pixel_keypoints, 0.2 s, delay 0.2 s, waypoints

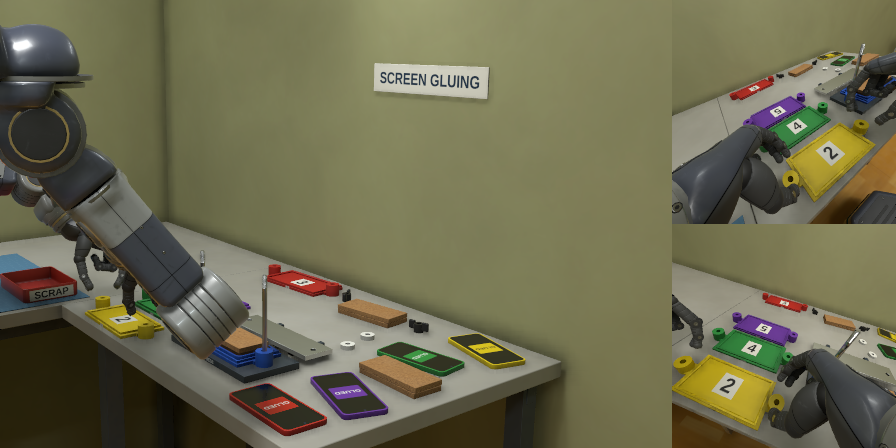R -330 143 1452, -27 83 50, 79 -11 60, 38, tips 15 20 124, 24 73 126, 6 73 125, -10 40 66, -22 39 59. L -449 113 1607, 16 97 -20, -92 7 -39, 38, tips 15 -20 124, 23 -73 125, 6 -73 125, -10 -40 66, -21 -39 60. Base. Camera 500, 2 -98 -20

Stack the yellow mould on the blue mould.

R321541501297628502325620500t500500500i500500500m500500501r500500500l500499500 L262497500251589499285584500t500500500i500500501m500500500r501500500l500500500 B500501500
